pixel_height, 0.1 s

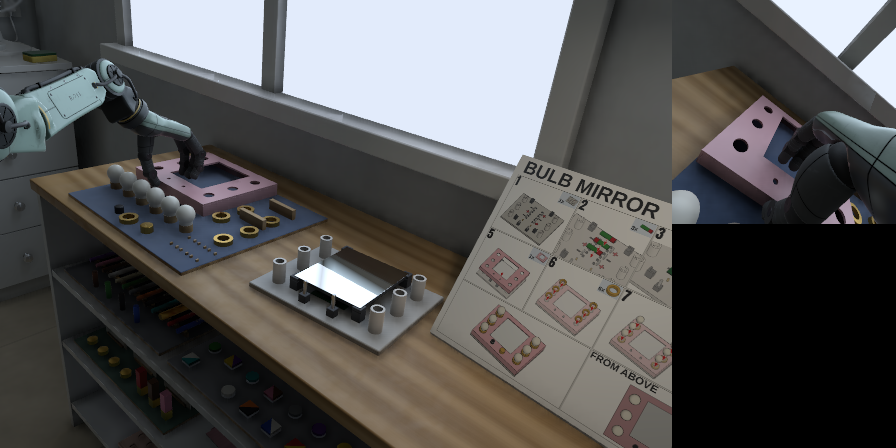R -323 450 1142, 9 99 8, 67 -12 73, 54, tips 20 20 149, 27 92 150, 5 93 150, -16 93 145. Base. Camera 498, 4 43 90, 100 -9 0

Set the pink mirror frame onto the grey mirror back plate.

R169177039500500500499t500500500i500500500m500501500r500500500 B500500500
